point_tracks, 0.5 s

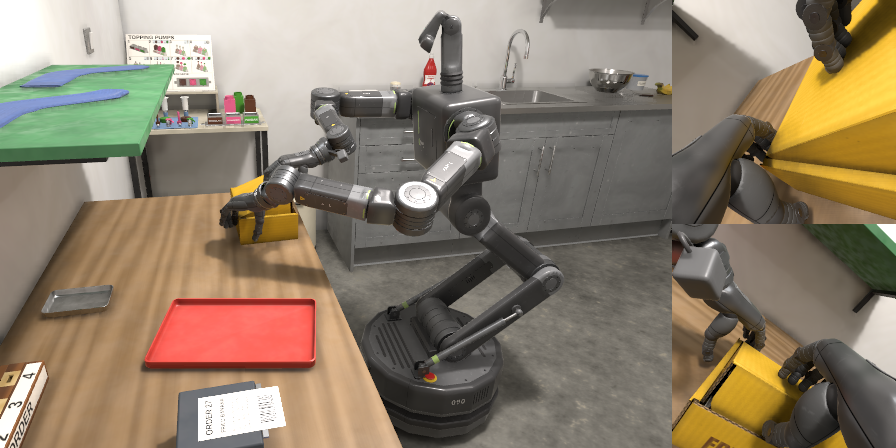R -153 -89 1347, -43 87 23, -85 -31 -42, 51, tips 14 14 124, 21 79 125, 4 80 125, -13 78 122, -28 81 110. L -241 13 1277, -23 81 54, 79 48 -38, 63, tips 15 -8 125, 21 -86 126, 4 -85 125, -12 -86 122, -27 -88 109. Base. Camera 595, 2 -91 -42
0: (297.6, 151.8, 1.320)
1: (291.2, 195.3, 1.362)
2: (268.1, 186.7, 1.333)
3: (0.014, 0.014, 0.124)
4: (0.021, 0.079, 0.125)
5: (0.004, 0.080, 0.125)
6: (-0.013, 0.078, 0.122)
7: (-0.028, 0.081, 0.110)
10: (249.8, 189.1, 1.213)
11: (254.9, 235.5, 1.262)
12: (232.2, 220.3, 1.293)
13: (0.015, -0.008, 0.125)
14: (0.021, -0.086, 0.126)
15: (0.004, -0.085, 0.125)
16: (-0.012, -0.086, 0.122)
17: (-0.027, -0.088, 0.109)
base: (0.000, 0.000, 0.000)

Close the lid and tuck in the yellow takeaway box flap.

0: (296.8, 152.6, 1.320)
1: (289.0, 195.3, 1.361)
2: (270.8, 189.1, 1.338)
3: (0.016, 0.023, 0.124)
4: (0.021, 0.076, 0.125)
5: (0.004, 0.078, 0.125)
6: (-0.013, 0.074, 0.122)
7: (-0.028, 0.076, 0.110)
10: (249.9, 189.2, 1.213)
11: (254.9, 235.6, 1.262)
12: (232.4, 220.6, 1.293)
14: (0.022, -0.084, 0.125)
15: (0.004, -0.086, 0.126)
